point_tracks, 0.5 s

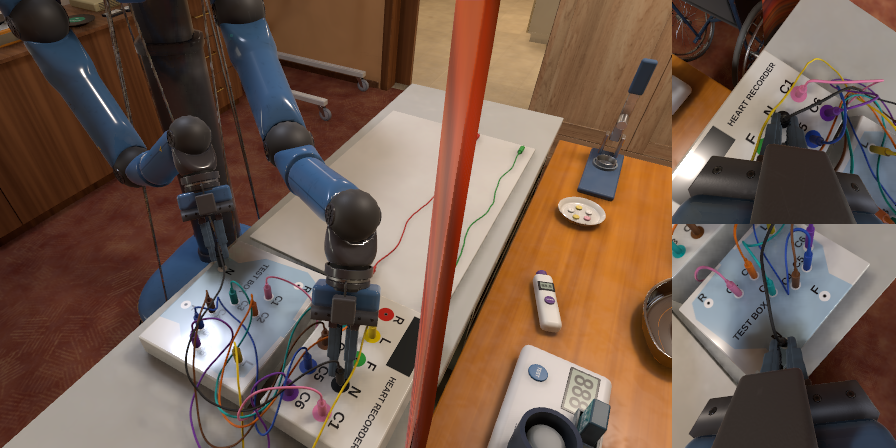R -223 55 855, 21 97 12, -94 23 -25, 12. L 8 209 660, -8 99 11, -99 -9 12, 12. Base. Camera 677, -1 -75 -66
0: (202.4, 190.2, 0.840)
1: (226.1, 249.9, 0.859)
2: (209.4, 254.0, 0.851)
10: (346.6, 285.5, 0.647)
11: (329.6, 363.8, 0.661)
12: (350.8, 366.5, 0.658)
base: (0.000, 0.000, 0.000)

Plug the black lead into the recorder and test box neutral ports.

0: (203.4, 193.2, 0.844)
1: (223.9, 253.2, 0.862)
2: (213.2, 255.9, 0.857)
10: (346.7, 288.9, 0.651)
11: (333.6, 367.0, 0.666)
12: (347.0, 368.7, 0.663)
